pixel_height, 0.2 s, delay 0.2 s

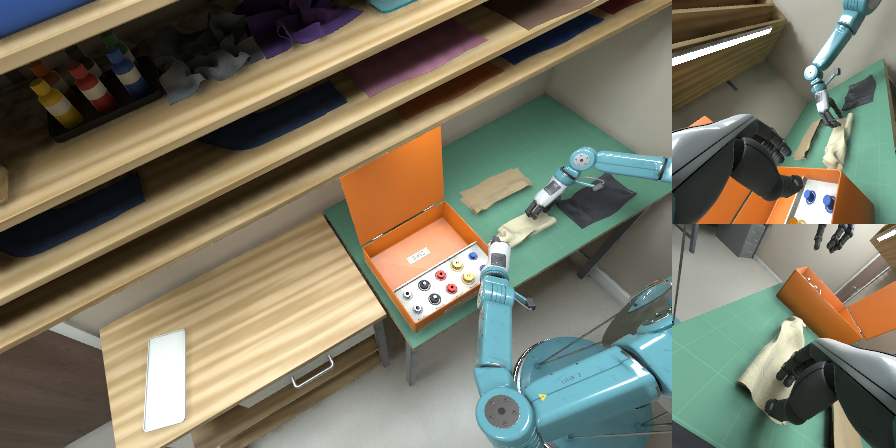R 520 1157 735, 1 100 1, -91 1 -41, 31, tips 15 24 124, 21 70 125, 4 70 125. L 291 990 493, 11 91 41, -25 42 -87, 31, tips 15 -24 124, 21 -70 125, 4 -70 125. Base. Camera 1178, -13 83 55, 99 16 0

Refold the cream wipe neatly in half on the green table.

R539212017500500500501t500500500i500499500m500500500 L495257187500500500501t500500500i500500500m500500499 B500500500
